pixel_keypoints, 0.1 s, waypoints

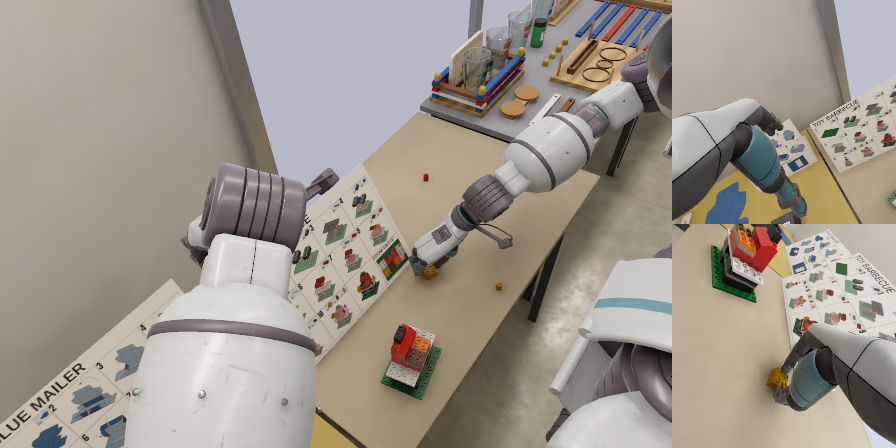R 235 107 1254, 2 48 88, -93 33 -16, 13, tips 21 36 153, 23 84 155, 9 54 92. L -125 76 694, 12 66 74, 76 42 -50, 119, tips 22 14 152, 30 -130 154, 6 -130 154. Base. Camera 1052, -12 -66 -74

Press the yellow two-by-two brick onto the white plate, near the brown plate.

R599530500595559499588564501t502518495i503482495m500500498 L385493500445615500378546500 B501500500
